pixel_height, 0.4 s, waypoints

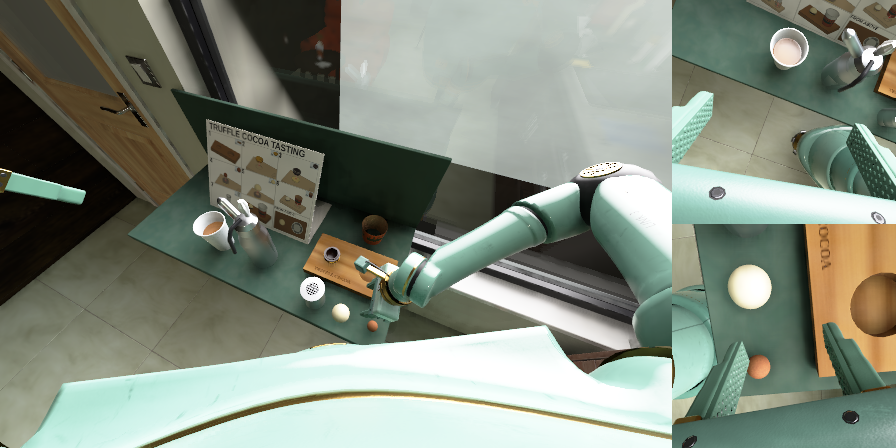R 82 571 167, -29 95 11, 30 -2 95, 62. L -428 234 227, 11 89 43, 97 -1 -25, 110. Base. Head -6 55. Camera 661, 0 82 57, 100 0 0

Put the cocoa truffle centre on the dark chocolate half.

R381318089498478496500 L037187427 B500500500
